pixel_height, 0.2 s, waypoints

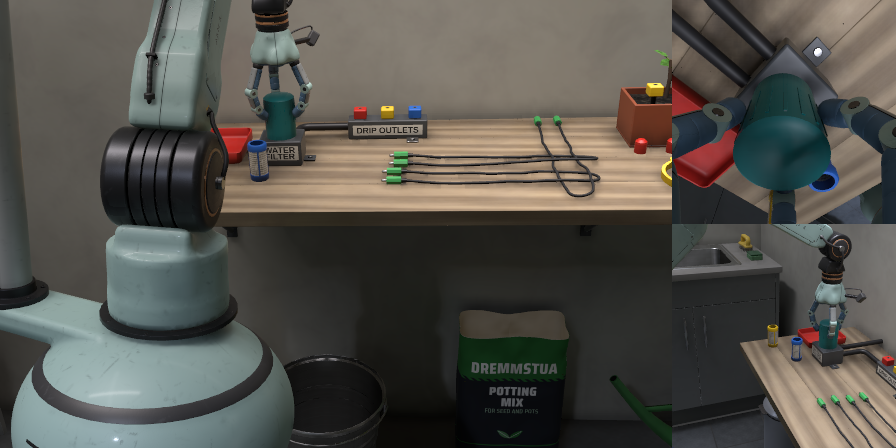R -128 477 1424, 0 100 0, 17 0 -99, 55, tips 0 -38 147, 31 17 147, -29 17 147. Camera 582, -2 45 89, 100 4 0

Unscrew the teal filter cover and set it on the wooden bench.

R278109102500500500484t500509500i501501500m499501500
